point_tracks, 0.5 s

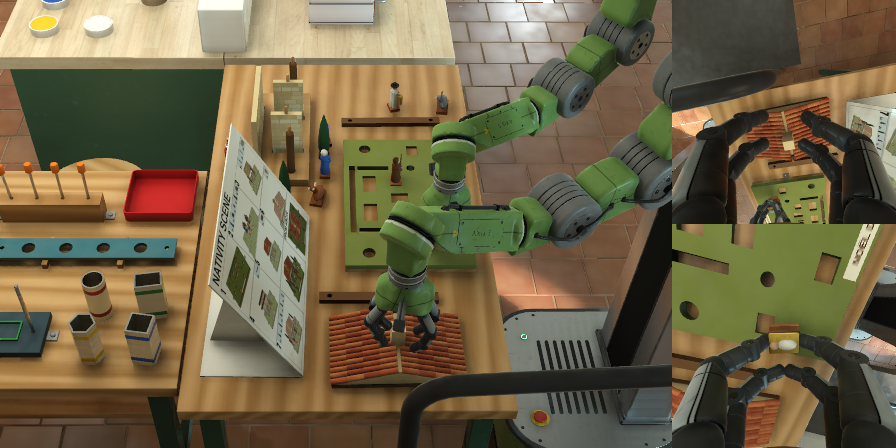R 213 30 1803, -1 70 71, 97 -18 19, 27, tips 19 -21 146, 18 22 146, -18 7 141, -18 -6 141. L 109 185 1482, -1 70 72, -98 -16 14, 35, tips 18 26 146, 18 -25 146, -18 -25 146, -18 25 146. Base. Camera 1383, 1 -70 -71
0: (445.8, 194.8, 1.717)
1: (428.9, 239.8, 1.798)
2: (450.9, 235.6, 1.807)
3: (0.019, -0.021, 0.146)
4: (0.018, 0.022, 0.146)
5: (-0.018, 0.007, 0.141)
6: (-0.018, -0.006, 0.141)
10: (404.7, 287.2, 1.396)
11: (383.9, 330.8, 1.486)
12: (416.2, 336.4, 1.478)
13: (0.018, 0.026, 0.146)
14: (0.018, -0.025, 0.146)
15: (-0.018, -0.025, 0.146)
16: (-0.018, 0.025, 0.146)
base: (0.000, 0.000, 0.000)

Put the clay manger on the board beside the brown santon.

0: (417.5, 155.2, 1.785)
1: (405.6, 198.5, 1.870)
2: (420.9, 197.7, 1.872)
3: (0.019, -0.007, 0.141)
4: (0.018, 0.001, 0.139)
5: (-0.018, 0.003, 0.140)
6: (-0.018, -0.003, 0.140)
10: (404.9, 287.2, 1.396)
11: (383.9, 330.7, 1.486)
12: (416.6, 336.5, 1.478)
13: (0.018, 0.025, 0.146)
14: (0.018, -0.026, 0.146)
15: (-0.018, -0.026, 0.146)
16: (-0.018, 0.026, 0.146)
